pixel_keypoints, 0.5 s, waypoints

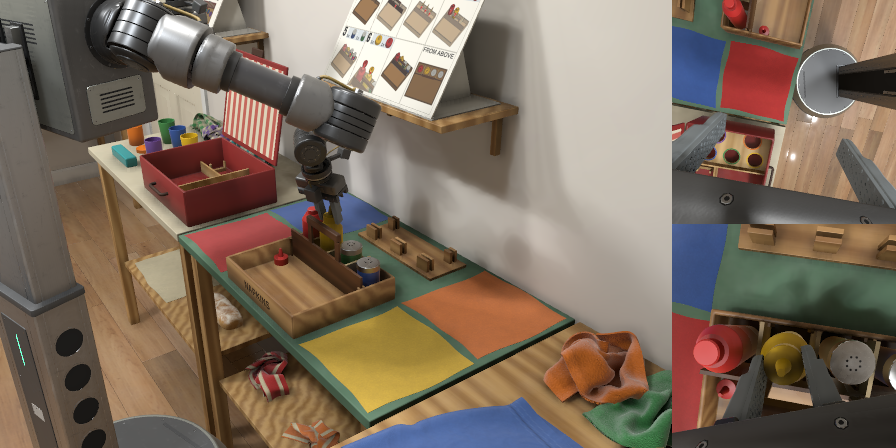R -13 -19 1622, 21 74 64, 82 23 -53, 35. L -345 -371 1619, 12 95 30, -84 26 -47, 110. Base. Camera 842, -3 -90 -44

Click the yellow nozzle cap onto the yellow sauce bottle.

R481431502486487500500493503 L345187500327272500380260500 B501500500
